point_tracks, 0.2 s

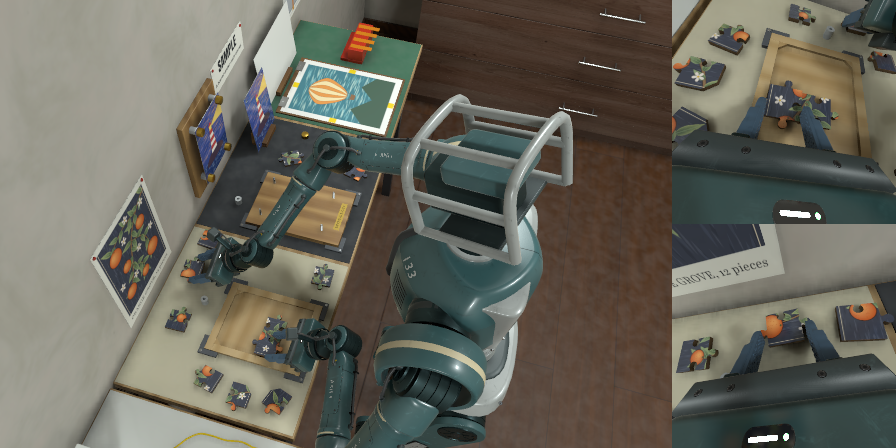R -348 112 1580, -78 21 59, 20 -80 56, 58. L -142 286 1453, -77 16 62, 28 -79 54, 48. Base. Camera 1391, 2 -56 -83
0: (230.2, 258.9, 1.509)
1: (192.7, 280.5, 1.558)
2: (202.8, 254.5, 1.601)
10: (312.3, 343.6, 1.379)
11: (278.9, 332.6, 1.472)
12: (269.2, 358.9, 1.435)
base: (0.000, 0.000, 0.000)

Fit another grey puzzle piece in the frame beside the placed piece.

0: (230.2, 259.3, 1.511)
1: (193.8, 278.1, 1.564)
2: (201.8, 257.5, 1.598)
10: (312.2, 343.8, 1.380)
11: (279.5, 331.0, 1.476)
12: (268.4, 361.1, 1.433)
